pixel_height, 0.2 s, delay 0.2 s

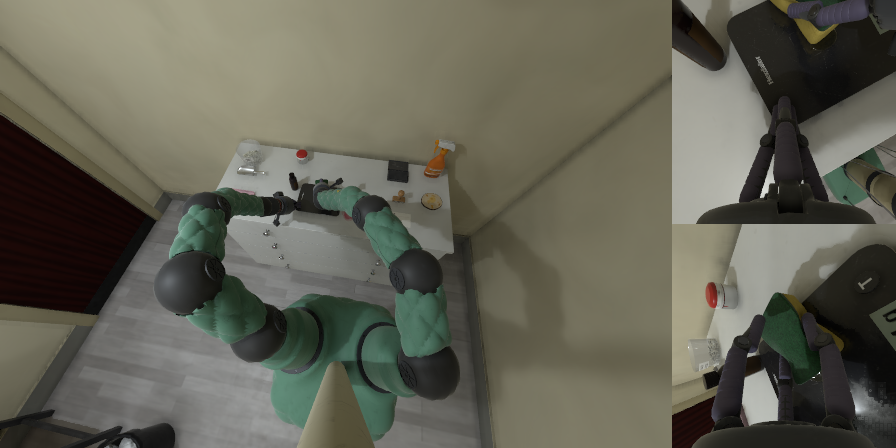R -69 898 692, -7 64 77, 89 39 -24, 49. L -181 914 595, 43 74 52, 90 -34 -27, 2. Camera 947, 0 88 47, 100 0 0

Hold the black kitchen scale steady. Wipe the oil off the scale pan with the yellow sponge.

R321195044499500500499 L298204028499500501498
